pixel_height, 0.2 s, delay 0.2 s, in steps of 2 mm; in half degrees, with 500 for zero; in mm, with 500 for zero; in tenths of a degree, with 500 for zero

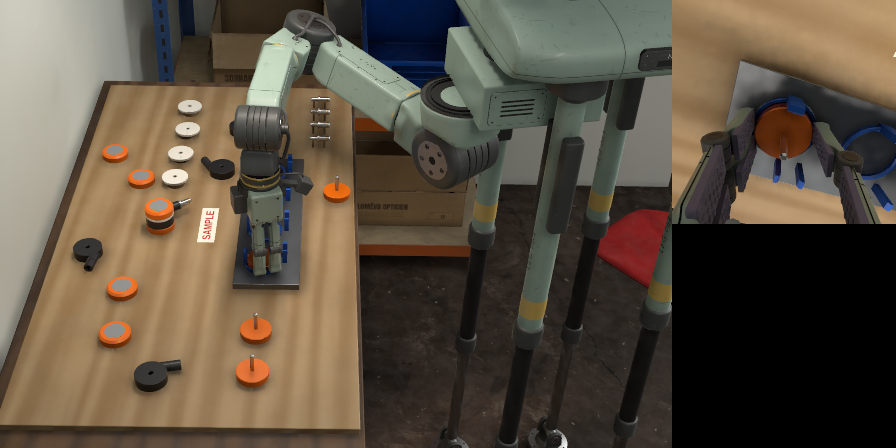R -100 1082 1322, 0 100 0, -30 0 95, 50. Base. Camera 1932, 1 61 79, 100 -2 0

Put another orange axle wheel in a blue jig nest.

R261250427500500500509 B500500500
